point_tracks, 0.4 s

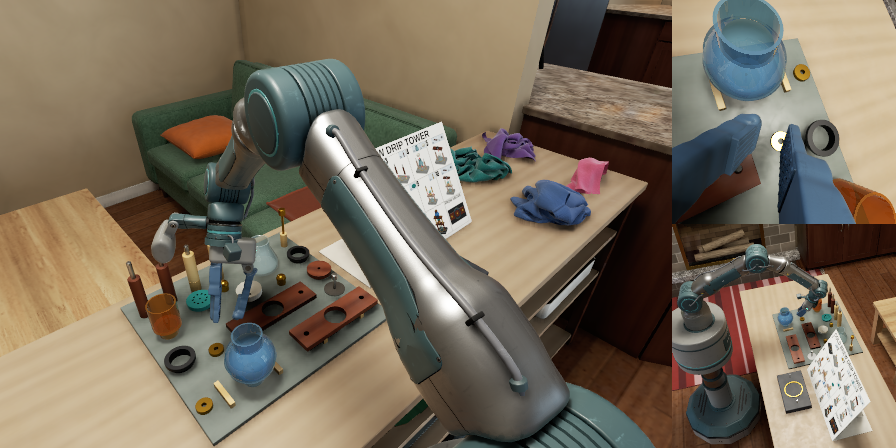R -220 172 831, -7 100 6, -98 -6 -17, 24. Base. Camera 713, 0 -83 -56
0: (222.4, 250.9, 0.824)
1: (230.6, 313.9, 0.835)
2: (207.0, 313.3, 0.828)
base: (0.000, 0.000, 0.000)

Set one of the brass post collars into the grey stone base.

0: (202.9, 260.5, 0.822)
1: (230.3, 316.0, 0.849)
2: (209.9, 325.1, 0.822)
